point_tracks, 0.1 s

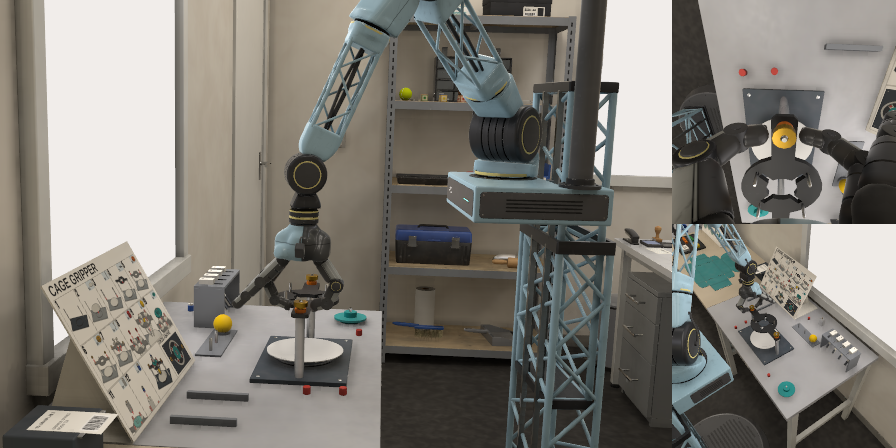R -72 173 1591, -4 99 14, -100 -5 7, 37, tips 0 -31 157, 30 125 157, 0 29 160, -30 125 157. Base. Camera 574, 3 -99 -15
0: (301.8, 249.8, 1.574)
1: (313.6, 308.4, 1.589)
2: (286.1, 306.8, 1.593)
3: (0.000, -0.031, 0.157)
4: (0.030, 0.125, 0.157)
5: (0.000, 0.029, 0.160)
6: (-0.030, 0.125, 0.157)
base: (0.000, 0.000, 0.000)

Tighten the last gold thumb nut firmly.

0: (300.9, 249.9, 1.574)
1: (312.4, 306.5, 1.603)
2: (286.5, 308.6, 1.581)
3: (0.000, -0.032, 0.158)
